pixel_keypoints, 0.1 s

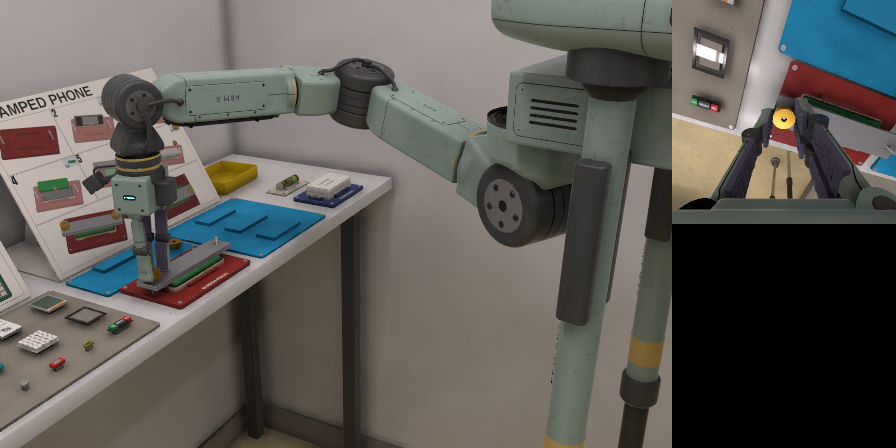R -277 60 1089, 1 93 37, 16 -36 92, 24. Base. Camera 1332, -2 -93 -37

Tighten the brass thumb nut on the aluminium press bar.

R307446499305567505326554494 B500500500
